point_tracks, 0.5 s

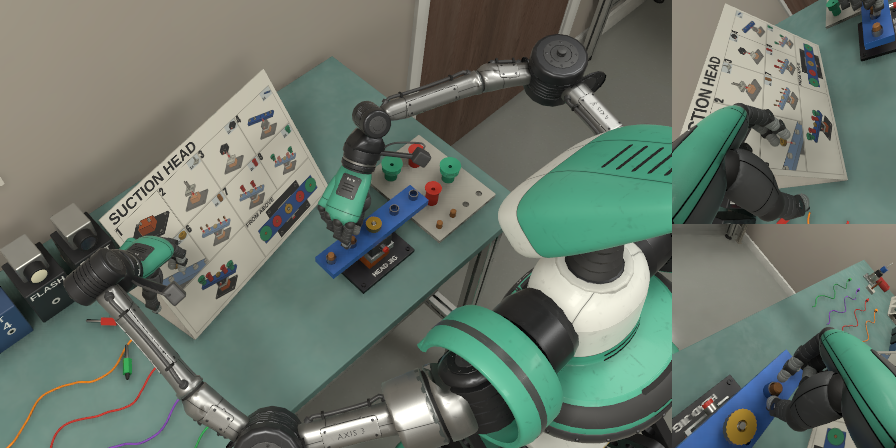R 28 22 1338, 1 59 80, -44 72 -53, 10, tips 16 30 125, 15 64 126, 7 46 65, -10 42 58, -22 41 52. L -274 99 1198, 0 55 83, -29 80 -53, 65, tips 15 -7 125, 24 -87 126, 7 -87 125, -10 -41 66, -21 -39 59. Base. Camera 2099, -1 -56 -83
0: (351.0, 193.4, 1.242)
1: (353.9, 229.1, 1.346)
2: (346.8, 241.2, 1.331)
3: (0.016, 0.030, 0.125)
4: (0.015, 0.064, 0.126)
5: (0.007, 0.046, 0.065)
6: (-0.010, 0.042, 0.058)
7: (-0.022, 0.041, 0.052)
10: (149.7, 244.6, 1.099)
11: (154.4, 306.5, 1.176)
12: (175.8, 262.2, 1.221)
13: (0.015, -0.007, 0.125)
14: (0.024, -0.087, 0.126)
15: (0.007, -0.087, 0.125)
16: (-0.010, -0.041, 0.066)
17: (-0.021, -0.039, 0.059)
base: (0.000, 0.000, 0.000)

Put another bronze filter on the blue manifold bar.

0: (367.5, 178.7, 1.232)
1: (369.5, 213.1, 1.340)
2: (360.9, 229.6, 1.318)
3: (0.016, 0.022, 0.125)
4: (0.015, 0.071, 0.126)
5: (0.007, 0.043, 0.073)
6: (-0.010, 0.041, 0.065)
7: (-0.021, 0.039, 0.058)
10: (149.7, 244.5, 1.099)
11: (154.4, 306.5, 1.176)
12: (175.9, 262.1, 1.221)
15: (0.007, -0.086, 0.125)
